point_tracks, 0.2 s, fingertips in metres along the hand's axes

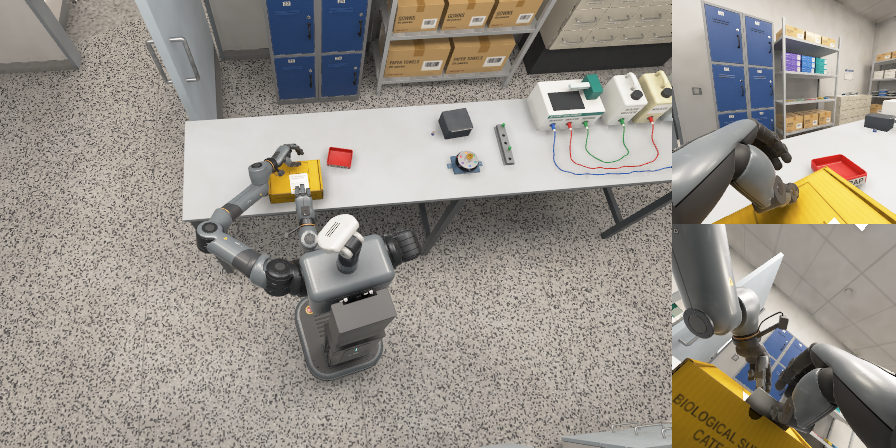R -147 -133 1793, -10 -61 78, -4 -78 -62, 16, tips 17 29 124, 25 62 125, 6 62 125, -13 40 67. L -157 -282 1864, 65 11 75, -10 99 -7, 28, tips 16 -24 124, 25 -68 124, 6 -68 124, -13 -40 67. Base. Camera 2639, 3 -38 -93
0: (300.4, 207.7, 1.699)
1: (299.6, 194.2, 1.804)
2: (298.8, 186.9, 1.782)
3 thumb: (0.017, 0.029, 0.124)
4 index: (0.025, 0.062, 0.125)
5 middle: (0.006, 0.062, 0.125)
6 ring: (-0.013, 0.040, 0.067)
10: (277.0, 150.2, 1.774)
11: (297.6, 162.4, 1.863)
12: (298.7, 151.4, 1.866)
13 thumb: (0.016, -0.024, 0.124)
14 index: (0.025, -0.068, 0.124)
15 middle: (0.006, -0.068, 0.124)
16 ring: (-0.013, -0.040, 0.067)
base: (0.000, 0.000, 0.000)

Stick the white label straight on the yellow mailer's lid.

0: (300.1, 207.3, 1.701)
1: (299.4, 193.9, 1.806)
2: (298.5, 186.5, 1.784)
3 thumb: (0.017, 0.028, 0.124)
10: (276.3, 151.0, 1.778)
11: (296.7, 163.7, 1.867)
12: (297.9, 151.4, 1.870)
13 thumb: (0.007, -0.018, 0.123)
14 index: (0.025, -0.068, 0.125)
15 middle: (0.006, -0.068, 0.125)
